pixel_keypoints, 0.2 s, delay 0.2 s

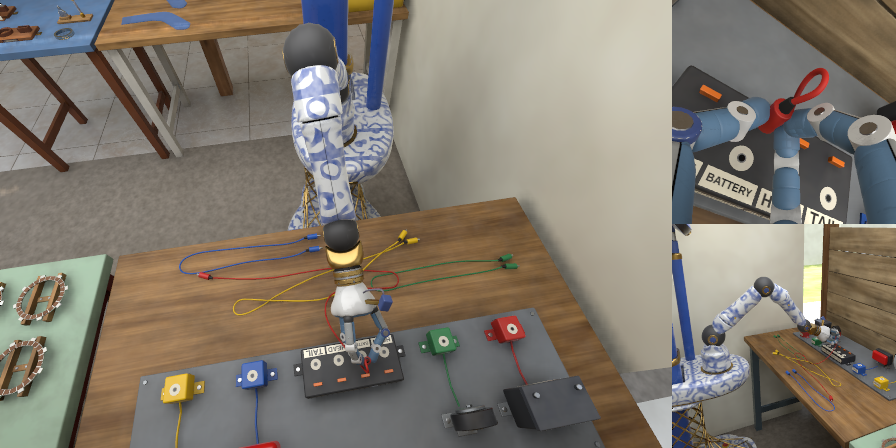R 53 265 598, 17 98 -5, -98 16 -14, 6, tips 0 -19 144, 5 6 141, -4 5 145. Base. Camera 764, -2 -52 -85

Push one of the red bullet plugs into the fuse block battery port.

R513605513531691512516697511t500520490i484488488m524484479 B500500500
